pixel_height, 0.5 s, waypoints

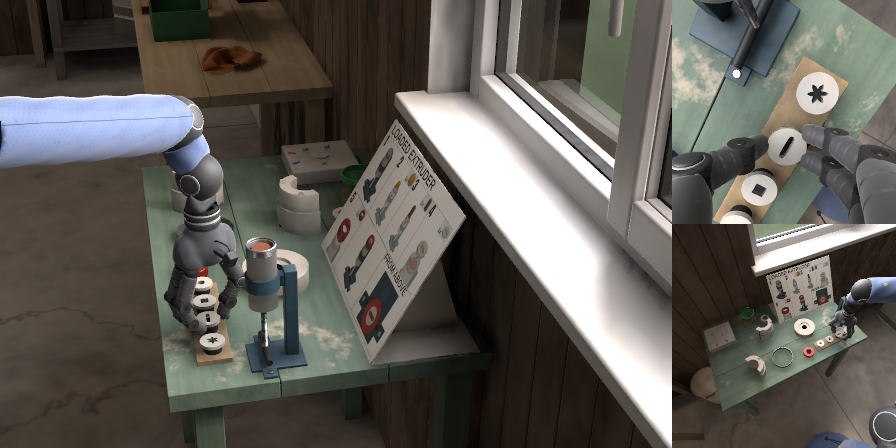R -223 948 1465, 0 100 0, -79 0 -62, 33, tips 0 -28 176, 15 27 178, -15 29 178. Base. Camera 990, 0 47 88, 100 0 0

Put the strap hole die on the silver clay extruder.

R206257154501499500485t500508497i500493498m500493498 B500500500
